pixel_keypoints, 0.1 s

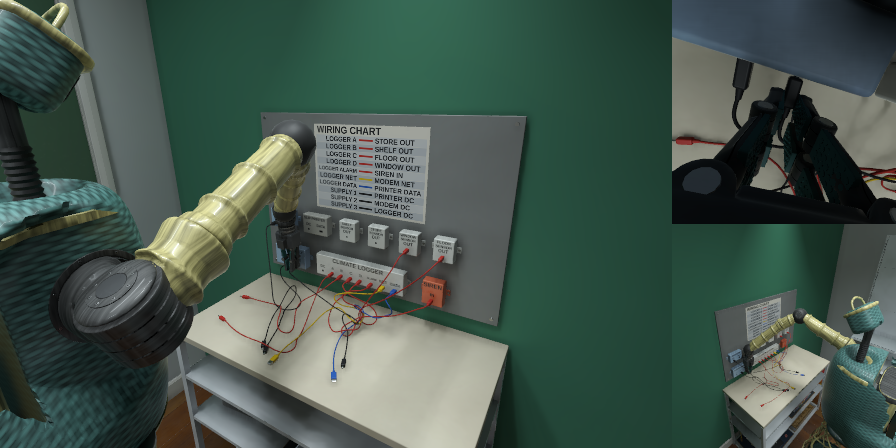R -171 159 1472, 8 91 41, 84 16 -51, 12. Camera 766, -2 -94 -34

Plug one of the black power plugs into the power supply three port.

R454517506455557504460559508
